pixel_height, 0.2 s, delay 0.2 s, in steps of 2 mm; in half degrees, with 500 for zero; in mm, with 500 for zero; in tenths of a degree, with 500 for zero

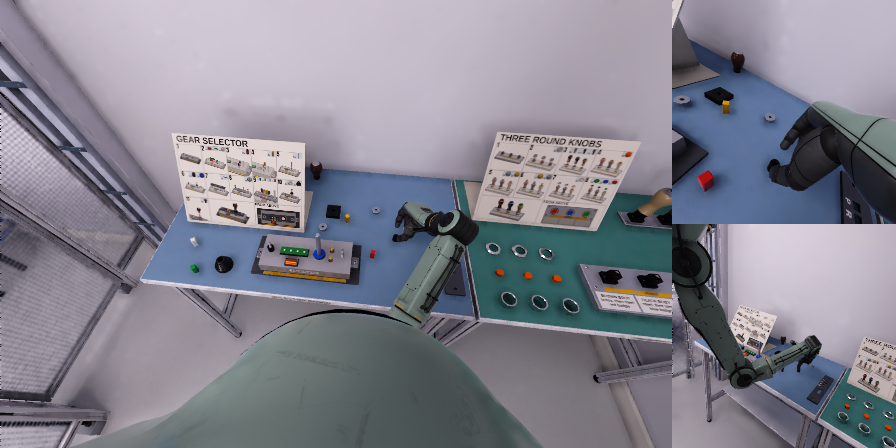R 207 742 501, -26 96 5, 0 -6 100, 18, tips 20 30 149, 20 82 150, 8 52 90, -14 48 80. Base. Camera 1647, 0 81 58, 100 0 0

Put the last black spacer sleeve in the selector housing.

R398230450500501500501t500500500i500500500m500499499r500500500 B500500500
